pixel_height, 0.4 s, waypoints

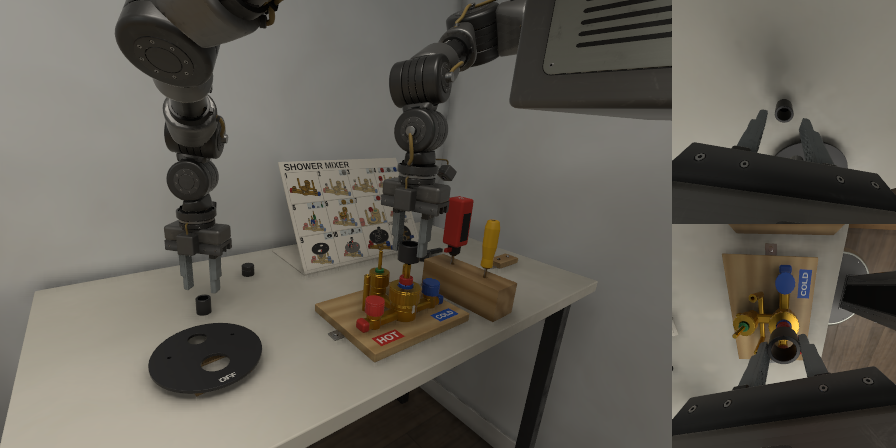R 146 225 625, 0 100 0, 76 -1 -65, 40. L -248 324 639, 0 100 0, 98 0 -19, 46. Base. Camera 386, 1 29 96, 100 -4 0

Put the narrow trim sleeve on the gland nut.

R407263126500500500497 L202297031 B500500500
